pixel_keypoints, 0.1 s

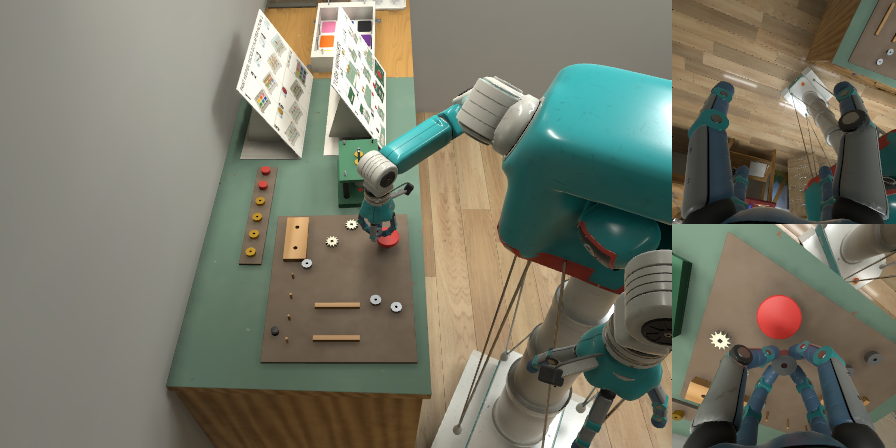R 103 18 1358, 6 63 77, -28 75 -59, 19, tips 0 -16 123, 16 0 123, 0 17 123, -16 0 123. L 313 204 662, 6 63 77, -87 -34 35, 126, tips 0 73 123, 73 0 123, 0 -73 123, -73 0 123. Base. Camera 1165, -6 -63 -77

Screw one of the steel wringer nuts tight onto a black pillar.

R535432509536475505534486512t500516491i475500485m500477486r524500486 L790681500 B500500500
